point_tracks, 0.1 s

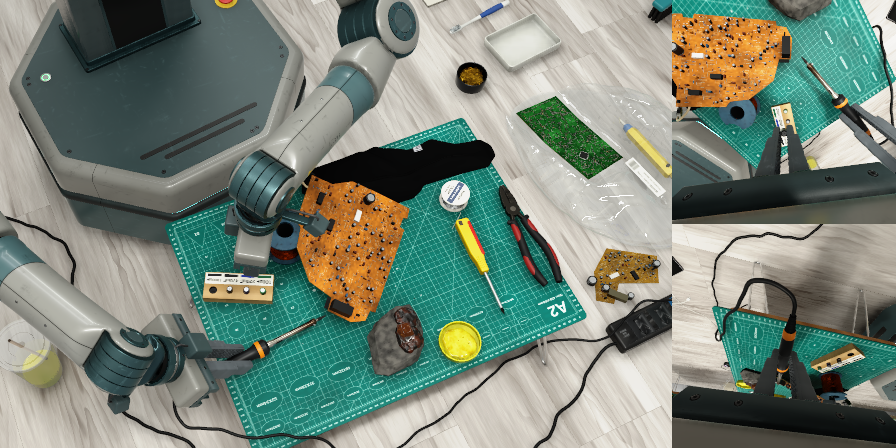R -151 210 1299, 49 13 86, -49 -77 40, 19. L -132 63 1324, -14 45 88, -11 88 -46, 11. Base. Camera 1584, 2 -48 -88
0: (187.8, 358.8, 1.196)
1: (243.1, 368.9, 1.291)
2: (231.9, 347.8, 1.307)
10: (255.5, 229.9, 1.218)
11: (250.0, 271.9, 1.317)
12: (253.1, 254.4, 1.331)
base: (0.000, 0.000, 0.000)

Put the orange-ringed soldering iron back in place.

0: (223.1, 381.8, 1.188)
1: (273.4, 380.5, 1.289)
2: (266.6, 370.1, 1.297)
10: (195.8, 237.3, 1.239)
11: (203.6, 277.7, 1.340)
12: (205.1, 266.2, 1.349)
